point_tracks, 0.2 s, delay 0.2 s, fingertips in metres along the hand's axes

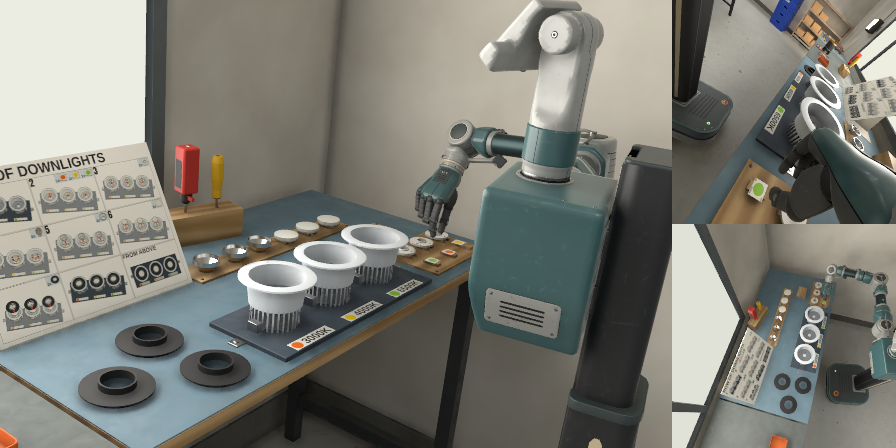R 231 13 1779, -9 94 33, -59 21 -78, 9, tips 15 29 124, 15 63 125, 6 44 75, -10 41 66, -22 39 60. Base. Camera 664, 9 -94 -33
0: (443.6, 178.4, 1.739)
1: (439.4, 227.5, 1.790)
2: (433.1, 230.3, 1.767)
3 thumb: (0.015, 0.029, 0.124)
4 index: (0.015, 0.063, 0.125)
5 middle: (0.006, 0.044, 0.075)
6 ring: (-0.010, 0.041, 0.066)
7 little: (-0.022, 0.039, 0.060)
base: (0.000, 0.000, 0.000)

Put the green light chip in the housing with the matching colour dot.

0: (442.5, 187.2, 1.746)
1: (438.3, 235.8, 1.797)
2: (431.9, 238.7, 1.775)
3 thumb: (0.015, 0.030, 0.125)
4 index: (0.015, 0.064, 0.125)
5 middle: (0.007, 0.043, 0.074)
7 little: (-0.021, 0.040, 0.060)
